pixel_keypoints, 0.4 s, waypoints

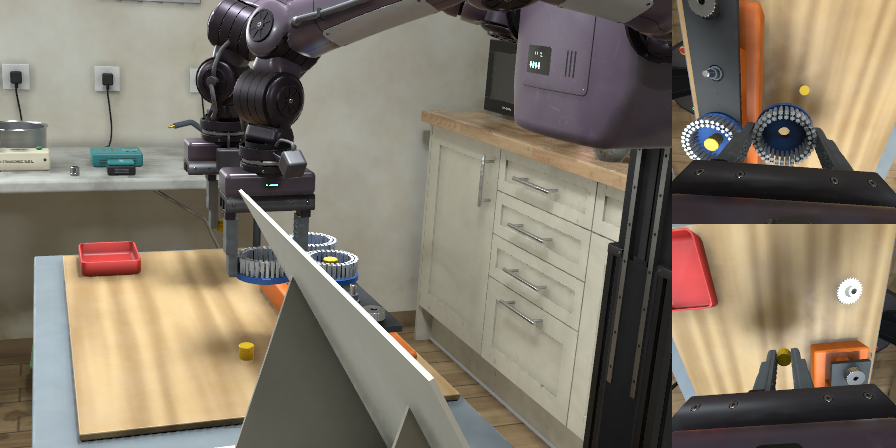R -170 -7 1289, -5 97 24, 95 -4 32, 17. L -89 50 1076, -4 97 25, -95 4 -32, 75. Base. Camera 435, 5 -97 -25

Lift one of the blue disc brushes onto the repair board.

R368437528360550530374549526 L402499526367636527432630524 B500500500
